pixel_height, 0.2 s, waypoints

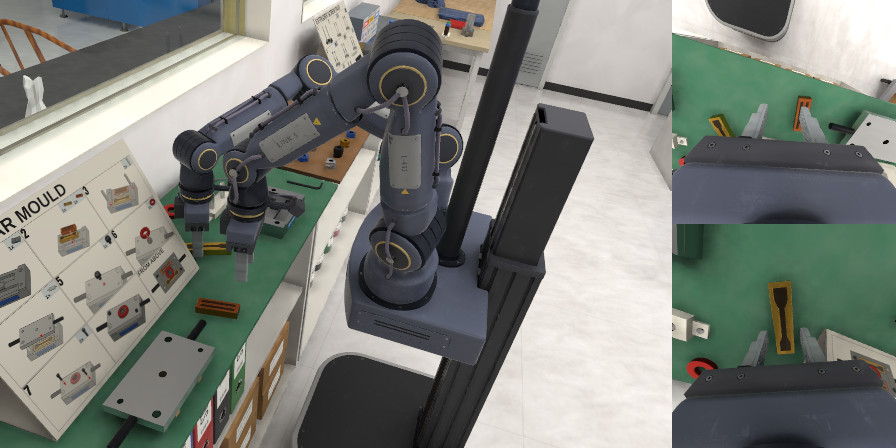R -209 702 898, 0 100 0, 20 0 -98, 46. L -90 637 762, 0 100 0, -8 0 -100, 46. Base. Camera 724, 7 56 82, 99 -13 0

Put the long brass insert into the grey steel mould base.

R197243021500500500454 L244265087500502500500 B500499500
